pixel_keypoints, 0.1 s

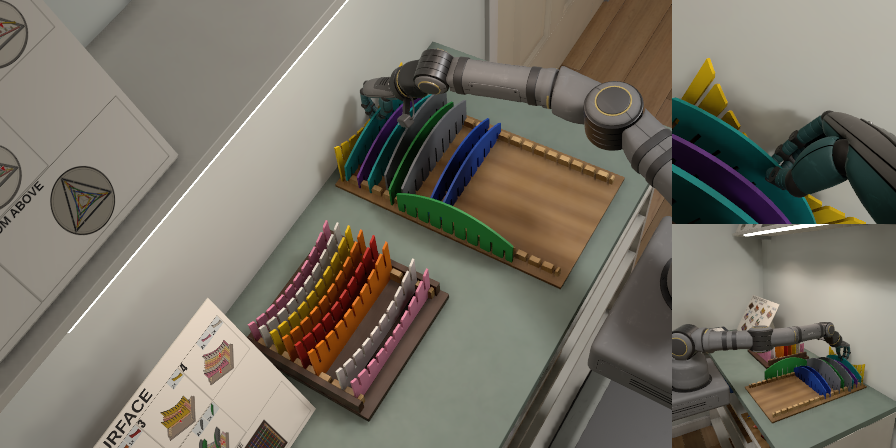R 77 -213 1768, 1 48 88, -84 -47 27, 0, tips 13 32 104, 18 44 105, 3 45 105. Base. Camera 1453, -14 -55 -83

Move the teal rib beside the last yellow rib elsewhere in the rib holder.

R540258481543321482534314482t501508497i499494497m500496498 B500500500
